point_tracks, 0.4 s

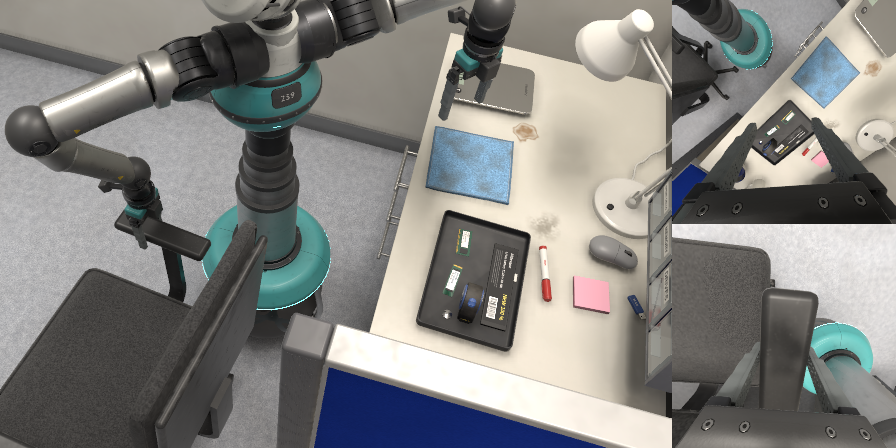R -437 21 1688, -6 56 83, 37 -76 54, 60. L 241 -228 1366, -9 56 82, 82 -42 38, 80. Camera 2074, 8 -57 -82
0: (141.4, 202.1, 1.588)
1: (141.1, 244.9, 1.666)
2: (158.2, 218.9, 1.709)
10: (476.8, 56.3, 1.267)
11: (480.8, 94.3, 1.385)
12: (441.1, 113.2, 1.347)

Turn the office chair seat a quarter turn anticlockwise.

0: (127.3, 202.6, 1.588)
1: (131.2, 244.4, 1.668)
2: (142.4, 220.3, 1.707)
10: (476.7, 56.5, 1.267)
11: (480.7, 94.4, 1.384)
12: (441.0, 113.4, 1.347)
